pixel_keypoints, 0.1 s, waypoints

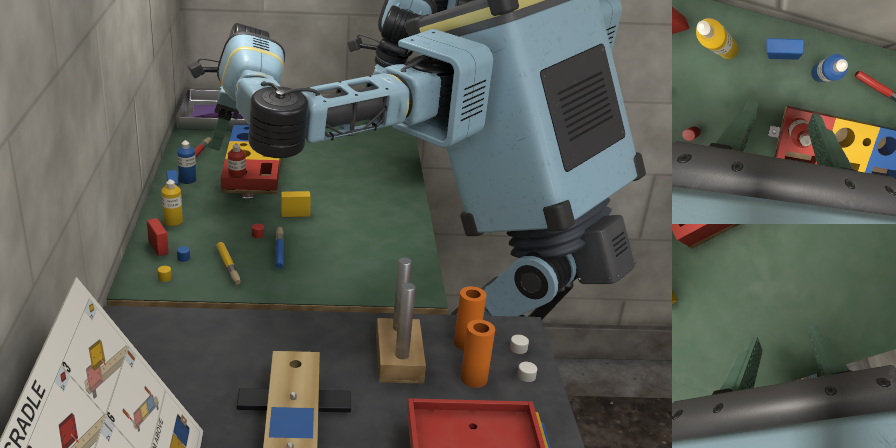R 77 -241 1916, -29 81 51, 15 -49 86, 54. L -242 -180 1798, -34 82 47, 0 -50 87, 60. Base. Camera 898, 3 -86 -50

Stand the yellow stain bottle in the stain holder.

R551261500 L373311465360377467354402466 B500499500
